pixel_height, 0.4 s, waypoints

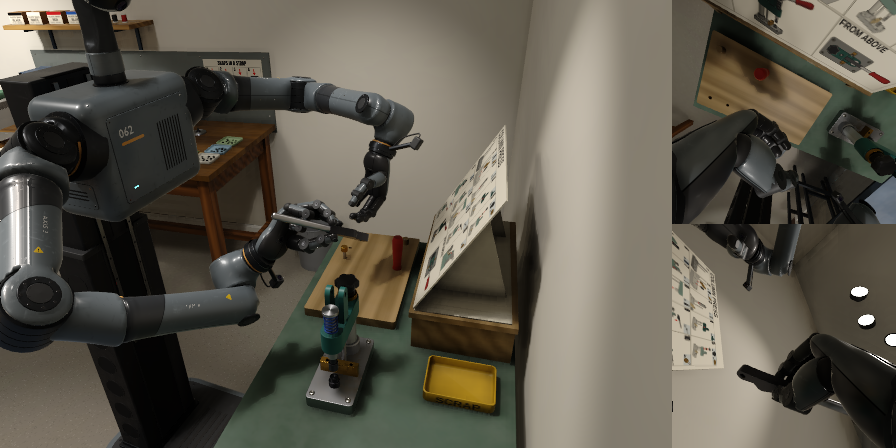R -26 429 756, 86 -17 -47, 19 -76 63, 8, tips 17 33 124, 24 58 125, 6 57 124, -14 43 57. L 25 507 983, -64 35 -68, -17 -93 -32, 31, tips 16 -23 123, 26 -71 125, 6 -71 125, -13 -40 67. Base. Camera 742, -2 48 87, 100 4 0

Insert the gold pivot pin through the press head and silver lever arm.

R333228324538514533492t505531486i499482492m500487493r500500500 L357222151501524455501t500500500i500500500m500500500r500500500 B500500500
